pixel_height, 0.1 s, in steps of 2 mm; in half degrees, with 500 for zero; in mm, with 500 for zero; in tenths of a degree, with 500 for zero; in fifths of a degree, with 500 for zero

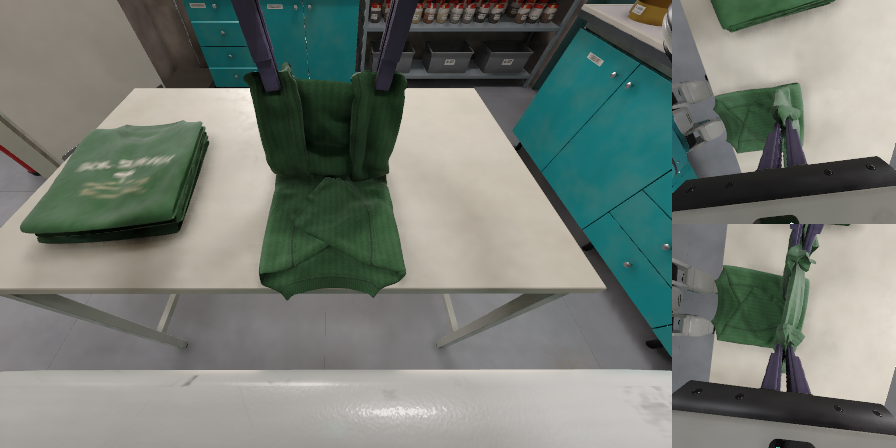R 75 185 418, -14 99 -1, -3 1 100, 8. L -103 184 413, 14 99 -1, -3 1 100, 8. Base. Head 0 55. Camera 1224, 0 82 58, 100 0 0

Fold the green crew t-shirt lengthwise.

R382077519500500500499 L271078520500500500499 B474500500
